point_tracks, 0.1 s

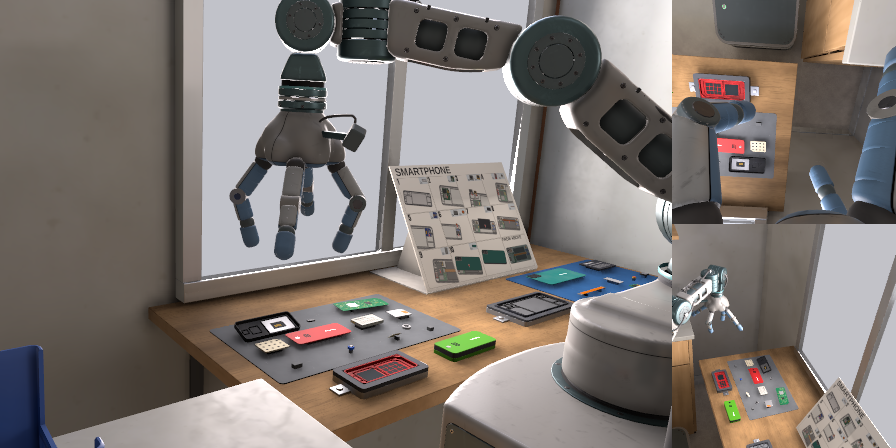R -50 17 751, -5 98 20, -100 -6 4, 93, tips 0 -54 157, 124 0 138, 0 58 158, -124 0 138. Camera 1162, 5 -98 -21
0: (299.8, 142.0, 0.727)
1: (340.3, 238.9, 0.749)
2: (252.5, 233.5, 0.754)
3: (0.000, -0.054, 0.157)
4: (0.124, 0.000, 0.138)
5: (0.000, 0.058, 0.158)
6: (-0.124, 0.000, 0.138)

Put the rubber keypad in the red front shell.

0: (295.4, 167.4, 0.778)
1: (324.1, 259.0, 0.790)
2: (261.1, 250.9, 0.814)
3: (0.000, -0.042, 0.157)
4: (0.124, 0.000, 0.137)
5: (0.000, 0.046, 0.158)
6: (-0.124, 0.000, 0.137)
